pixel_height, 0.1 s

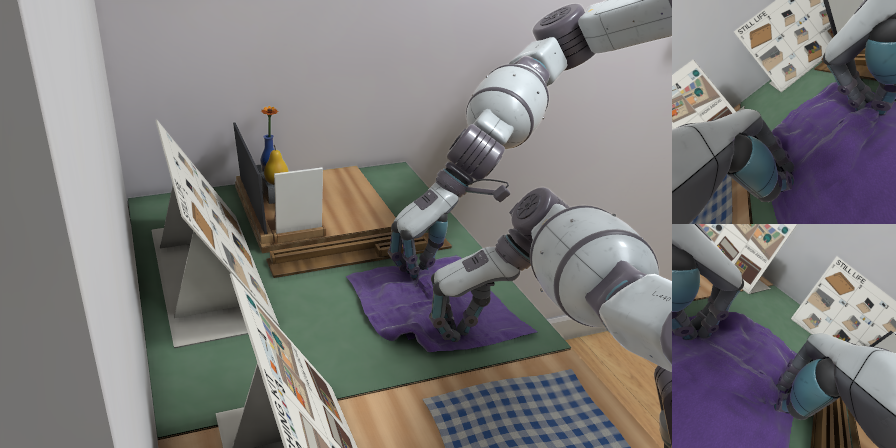R 162 785 1147, -3 100 -1, -92 -3 -39, 0, tips 21 42 155, 30 62 155, 6 61 155. L 211 787 970, -4 100 -1, 99 4 15, 0, tips 21 -40 153, 30 -59 154, 6 -59 154. Base. Camera 807, 0 51 86, 100 -1 0

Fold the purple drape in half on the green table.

R414268020500500501500t501514497i500495498m501498499 L452328017500500500500t500495501i500499500m500499501 B500500500
